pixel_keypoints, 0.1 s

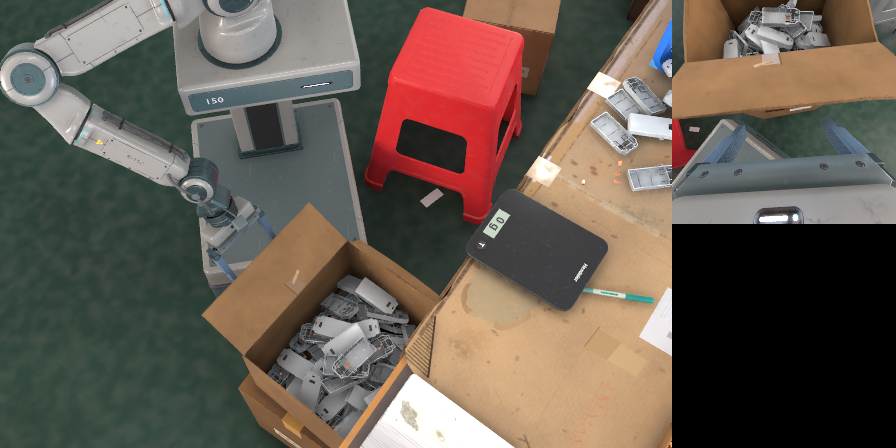R -178 65 1660, 38 67 64, -65 69 -32, 110. Camera 2102, -5 -45 -89

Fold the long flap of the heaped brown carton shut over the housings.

R388488500436513500394577500
